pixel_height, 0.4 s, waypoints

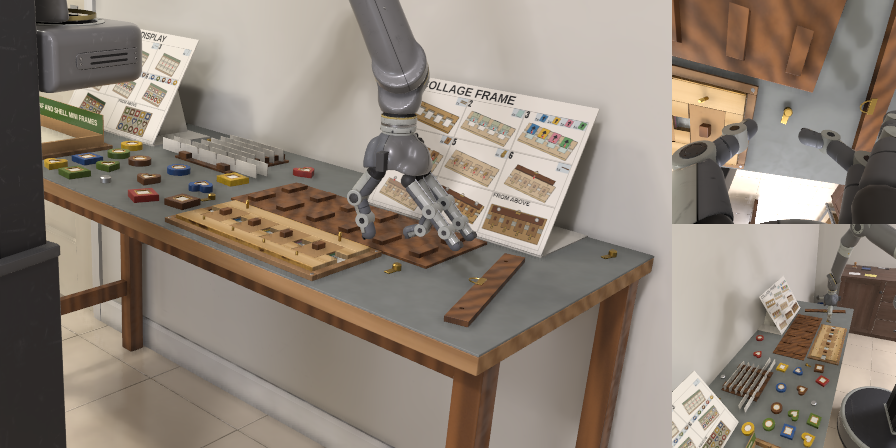R 128 472 1391, 4 100 -2, 87 -5 -49, 53, tips 0 -48 174, 30 125 157, 0 28 160, -30 125 157. Base. Camera 539, 2 32 95, 100 -6 0

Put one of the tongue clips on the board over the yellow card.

R399246043499532499476t500518484i500500500m500494500r500500500
